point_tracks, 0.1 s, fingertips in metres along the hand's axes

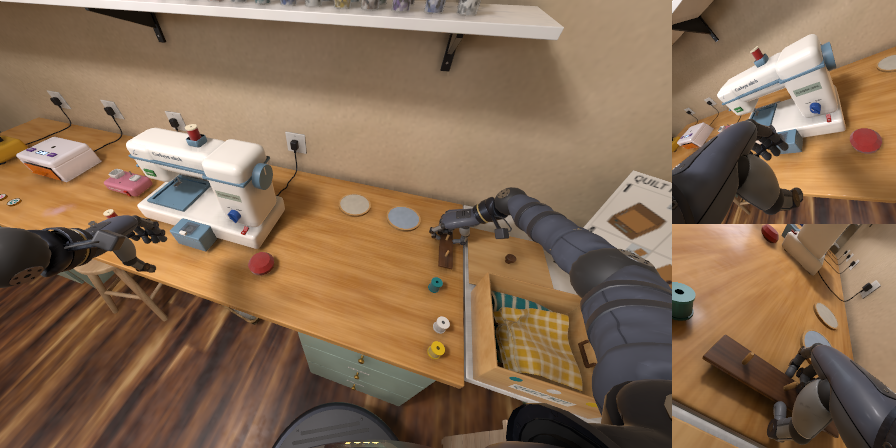R 355 56 817, 0 67 74, -95 -24 21, 22, tips 17 21 107, 18 71 108, 6 45 63, -10 42 56, -22 42 51. L -381 59 528, 12 55 83, 13 82 -56, 54, tips 15 -12 125, 21 -81 125, 4 -81 125, -13 -82 122, -28 -84 109. Base. Head -8 48. Camera 657, 0 -67 -74
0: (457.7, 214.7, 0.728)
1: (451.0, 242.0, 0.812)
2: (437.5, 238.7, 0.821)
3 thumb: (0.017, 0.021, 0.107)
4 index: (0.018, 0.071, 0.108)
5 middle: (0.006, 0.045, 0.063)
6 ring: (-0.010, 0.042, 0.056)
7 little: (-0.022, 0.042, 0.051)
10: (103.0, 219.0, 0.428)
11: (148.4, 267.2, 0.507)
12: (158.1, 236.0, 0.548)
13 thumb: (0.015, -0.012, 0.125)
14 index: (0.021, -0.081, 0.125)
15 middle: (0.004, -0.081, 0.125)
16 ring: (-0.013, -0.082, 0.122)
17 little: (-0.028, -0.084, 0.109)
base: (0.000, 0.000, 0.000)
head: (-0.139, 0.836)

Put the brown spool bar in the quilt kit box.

0: (461.4, 207.6, 0.706)
1: (451.6, 235.7, 0.793)
2: (442.7, 233.6, 0.798)
3 thumb: (0.017, 0.030, 0.104)
4 index: (0.019, 0.062, 0.105)
5 middle: (0.006, 0.046, 0.063)
6 ring: (-0.011, 0.042, 0.057)
10: (102.6, 219.1, 0.428)
11: (148.2, 267.3, 0.506)
12: (157.8, 236.0, 0.548)
13 thumb: (0.015, -0.012, 0.124)
14 index: (0.021, -0.082, 0.125)
15 middle: (0.004, -0.082, 0.125)
